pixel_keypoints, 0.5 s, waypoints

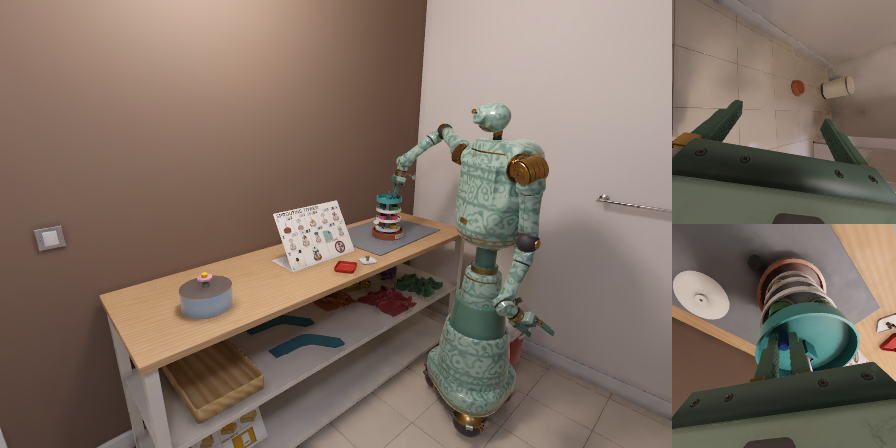R 355 -177 2207, -25 93 26, 15 31 -94, 15. L 885 475 1575, 79 60 8, 34 -32 -89, 110. Base. Camera 1621, 0 -95 -30

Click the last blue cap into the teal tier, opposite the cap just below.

R563431502556458498557459506 L680637500 B500500500
